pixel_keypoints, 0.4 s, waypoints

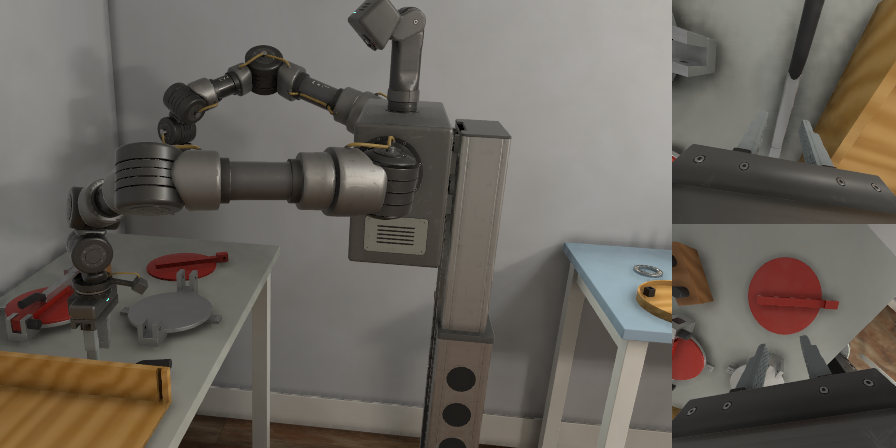R -409 -42 1618, -3 94 33, 76 -19 62, 44. L -458 242 1184, -4 94 33, -3 33 -94, 44. Base. Camera 688, 4 -94 -33

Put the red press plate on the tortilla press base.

R344429519340499513351488524 L259601500 B500500500
